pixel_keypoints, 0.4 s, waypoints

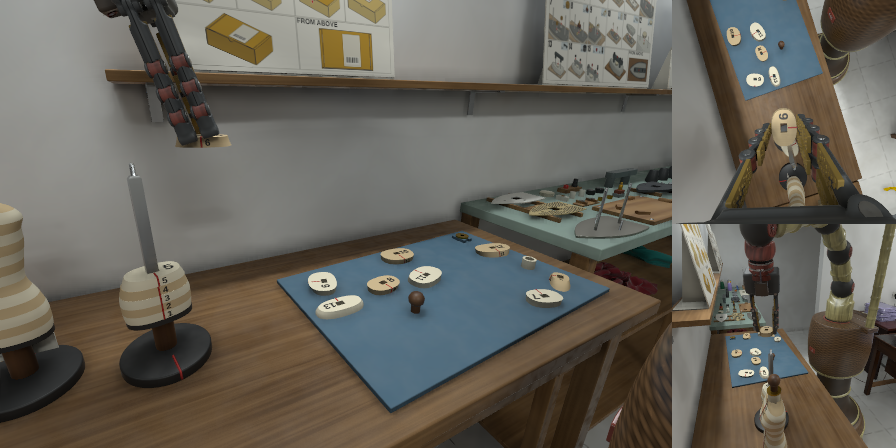R -171 -126 426, 27 89 37, 23 31 -92, 40. Camera 355, 1 -94 -34

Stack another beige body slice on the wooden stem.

R228175371287354409294358434
